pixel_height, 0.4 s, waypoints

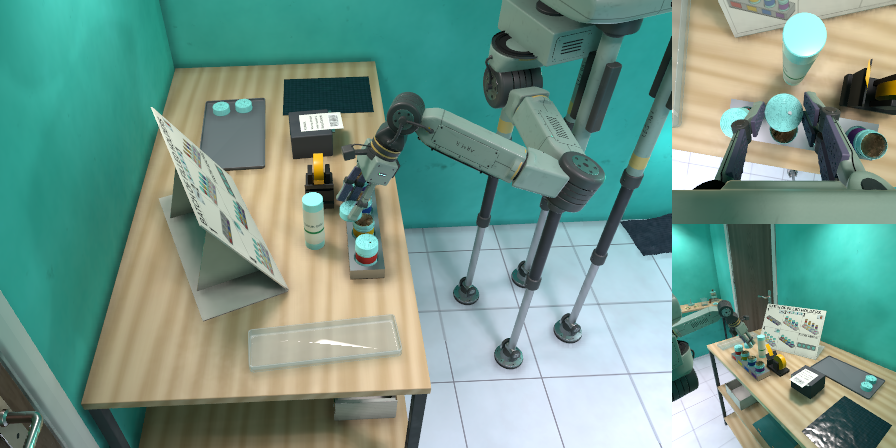R 20 905 984, -44 90 -9, -21 0 98, 49. Base. Camera 1031, -1 70 71, 100 2 0

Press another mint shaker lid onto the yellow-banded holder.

R363205115500500500490 B500500500
